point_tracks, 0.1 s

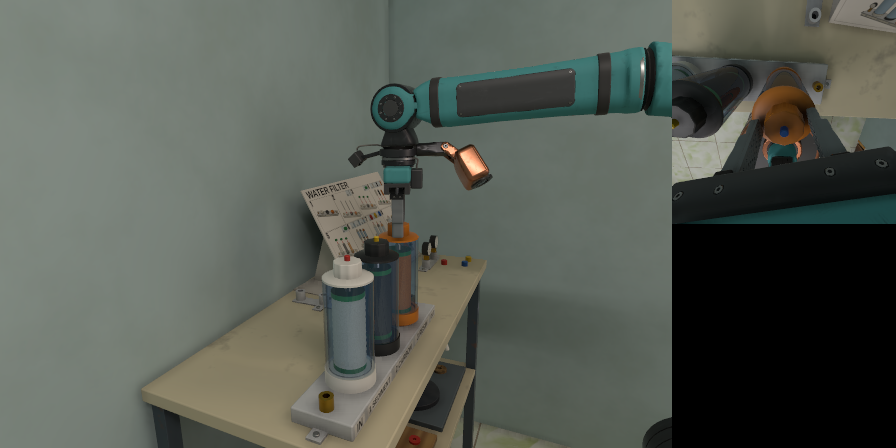R 122 6 836, 4 97 23, 19 -23 95, 54. Camera 421, -3 -97 -23
0: (397.4, 164.2, 0.808)
1: (396.6, 230.8, 0.800)
2: (398.6, 221.8, 0.871)

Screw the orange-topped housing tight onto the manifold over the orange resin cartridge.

0: (397.2, 164.3, 0.809)
1: (398.2, 230.8, 0.801)
2: (396.9, 221.8, 0.872)
